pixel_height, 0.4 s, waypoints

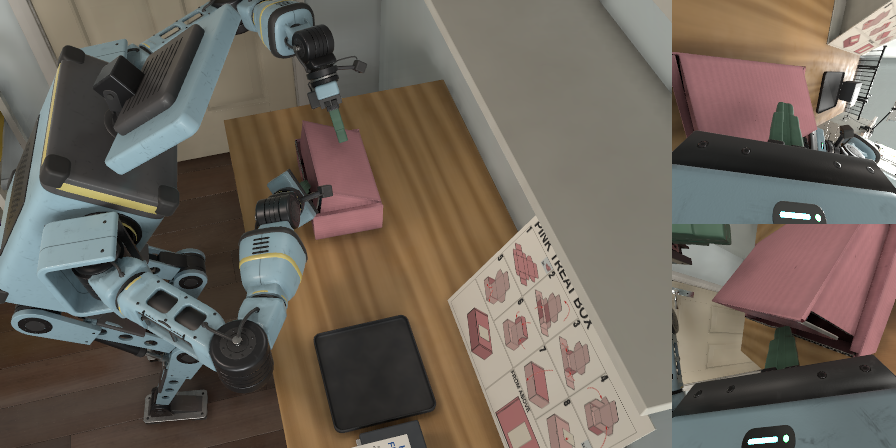R -105 1172 973, 18 57 80, 53 63 -57, 0. L -18 1101 1055, 28 74 -61, 2 -64 -77, 0. Base. Camera 1271, -2 80 59, 100 3 0

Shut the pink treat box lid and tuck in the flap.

R303187095499500500501 L313143158499499499500 B500500500
